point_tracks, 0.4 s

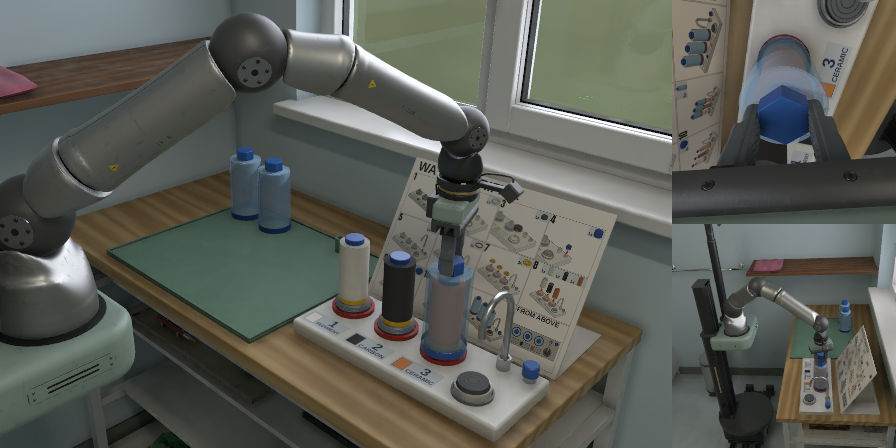R 189 62 1201, -2 91 42, -43 37 -82, 37. Base. Camera 765, 2 -91 -42
0: (456.7, 193.4, 1.151)
1: (455.2, 253.8, 1.225)
2: (444.9, 268.3, 1.178)
base: (0.000, 0.000, 0.000)

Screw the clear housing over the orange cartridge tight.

0: (456.6, 193.5, 1.151)
1: (455.9, 260.3, 1.204)
2: (444.4, 261.5, 1.199)
